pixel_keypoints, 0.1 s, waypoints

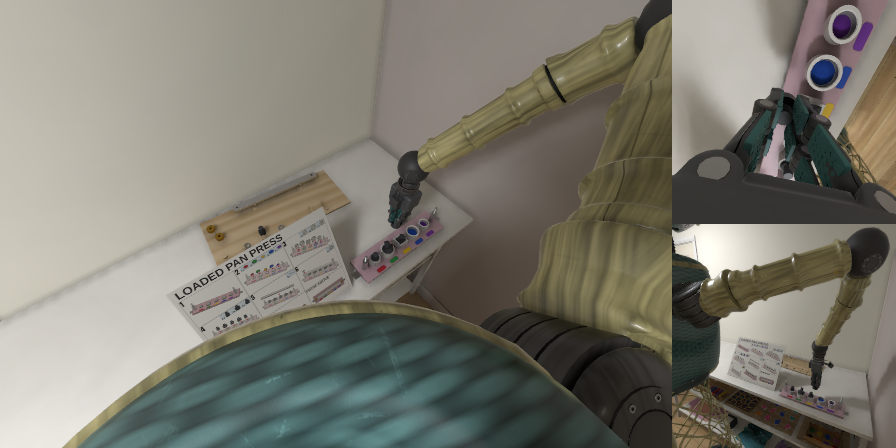R 207 -20 936, -1 58 82, 59 66 -46, 14. Base. Head -20 54. Camera 854, 0 -58 -81

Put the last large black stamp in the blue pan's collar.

R577457502566488499571496504 B500500500 E496497
